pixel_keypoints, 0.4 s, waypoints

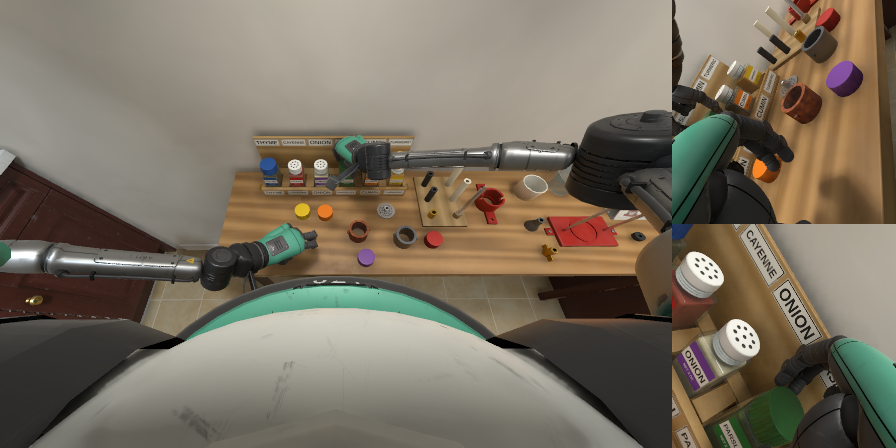R 31 -173 664, 5 18 98, -50 -84 18, 54, tips 15 12 124, 24 81 125, 6 81 126, -10 40 66, -22 39 59. L -94 69 586, 9 17 98, -84 54 -1, 53, tips 15 -13 124, 24 -81 125, 6 -81 125, -10 -40 66, -21 -39 60. Base. Head 0 63. Camera 1434, 0 -44 -90

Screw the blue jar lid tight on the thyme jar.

R509379501514422504505400498t500512500i500488500m500488500r500500500l500500500 L449533500t500500501m499500500r500500500l500500500 B500500500
